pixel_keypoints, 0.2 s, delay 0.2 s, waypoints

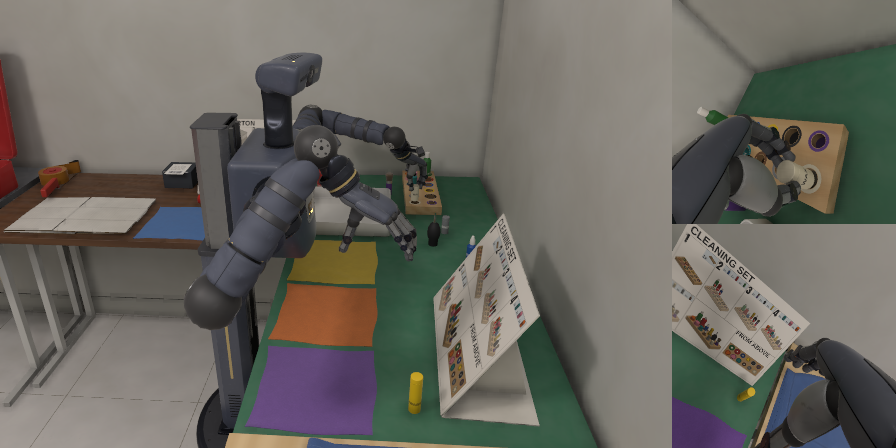R 73 43 997, 0 89 45, 100 3 -7, 96, tips 15 -12 123, 21 106 124, 4 106 125, -13 107 122, -28 104 102. L 282 -134 1924, 0 89 45, -77 29 -57, 20, tips 15 -28 124, 24 -63 125, 6 -63 125, -10 -43 56, -22 -41 51. Base. Camera 842, -1 -89 -45

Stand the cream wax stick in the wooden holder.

R540444500 L580395501576444503581441499t500492498i499505499m500504499r500500500l500500500 B500500500
